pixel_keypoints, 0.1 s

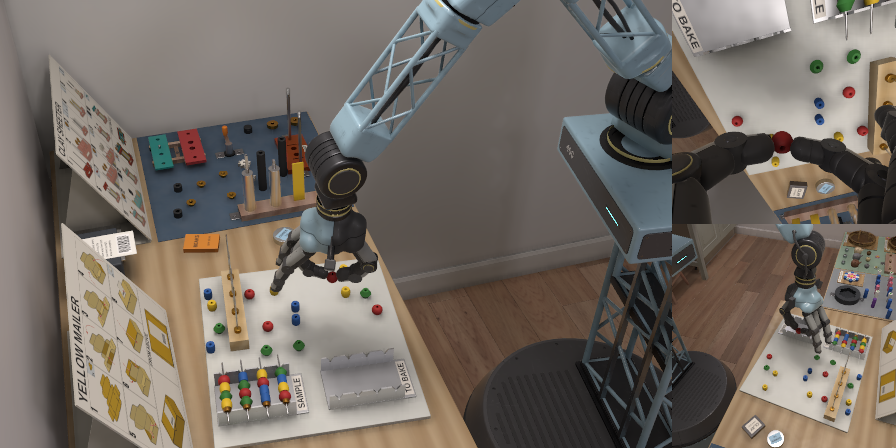R -8 95 1565, -3 68 73, -99 -10 5, 14, tips 0 -21 158, 30 96 176, 0 16 160, -30 96 176. Camera 1228, 0 -77 -63

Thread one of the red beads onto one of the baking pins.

R463501490470570490459567491t500504498i500499500m500494497r500499500
